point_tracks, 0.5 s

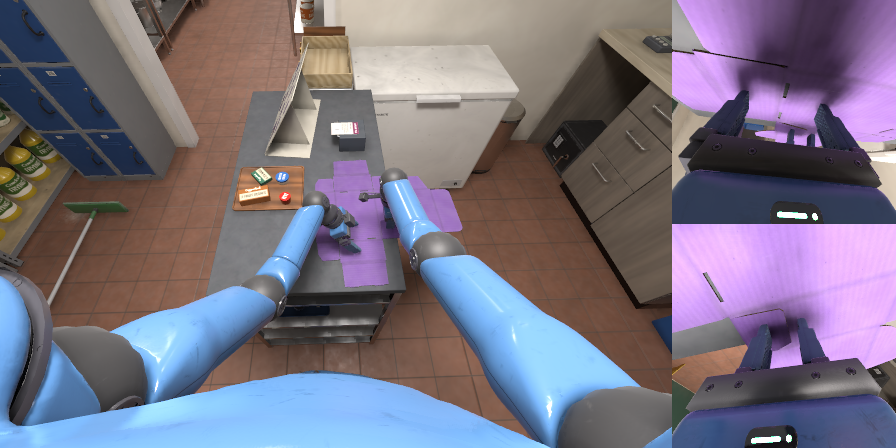R 187 -15 986, 11 48 87, -3 -88 48, 38. L 64 42 952, 54 44 72, -5 -83 55, 93. Base. Camera 837, 0 -55 -83
0: (390.4, 200.0, 0.881)
1: (389.4, 226.0, 0.972)
2: (387.4, 211.6, 1.000)
10: (334.6, 219.5, 0.866)
11: (352.4, 221.7, 0.983)
12: (355.2, 250.2, 0.921)
base: (0.000, 0.000, 0.000)

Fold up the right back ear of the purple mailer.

0: (396.0, 197.8, 0.828)
1: (393.0, 225.4, 0.919)
2: (390.9, 210.4, 0.947)
10: (335.0, 221.6, 0.874)
11: (352.4, 223.9, 0.992)
12: (354.9, 252.6, 0.928)
base: (0.000, 0.000, 0.001)
